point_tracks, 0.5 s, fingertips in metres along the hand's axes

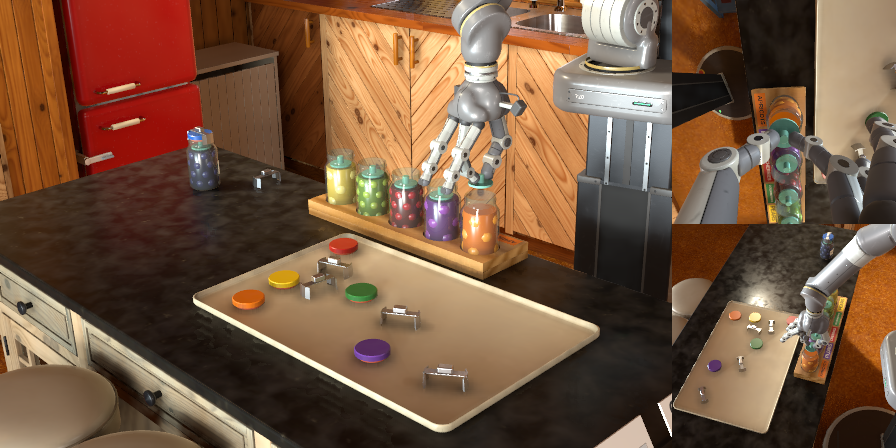R 270 -101 1852, 5 92 38, -81 26 -53, 10, tips 0 -18 176, 30 110 168, 0 16 178, -30 111 168. Base. Camera 816, -5 -92 -38
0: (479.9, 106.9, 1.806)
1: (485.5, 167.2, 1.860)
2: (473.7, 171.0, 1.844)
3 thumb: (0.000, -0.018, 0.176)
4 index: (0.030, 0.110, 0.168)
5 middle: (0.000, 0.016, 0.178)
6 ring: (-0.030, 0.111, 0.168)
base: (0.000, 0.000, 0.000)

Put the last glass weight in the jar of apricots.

0: (480.2, 113.6, 1.812)
1: (483.8, 174.1, 1.863)
2: (476.0, 176.7, 1.853)
3 thumb: (0.000, -0.014, 0.175)
5 middle: (0.000, 0.010, 0.176)
